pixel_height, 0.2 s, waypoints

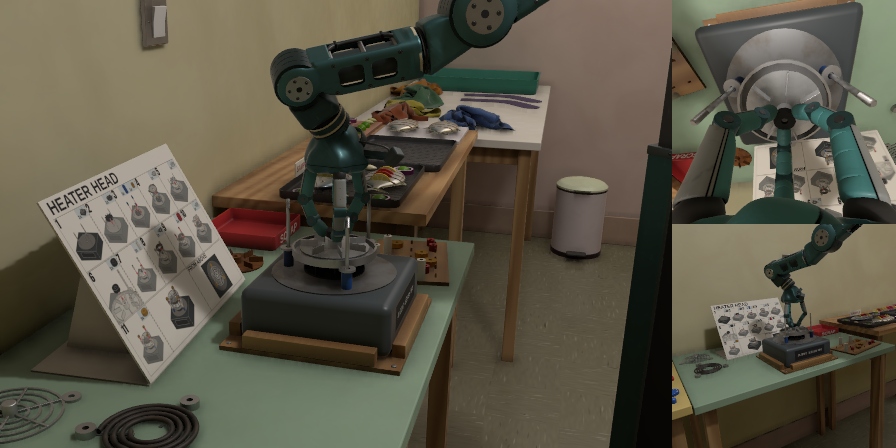R 3 358 1118, 0 100 0, -80 0 -60, 21, tips 0 -18 153, 17 10 152, -17 10 152. Base. Camera 517, 0 30 95, 100 -1 0

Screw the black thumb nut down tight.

R334227160500498500485t500505498i494497498m507495497 B500500500
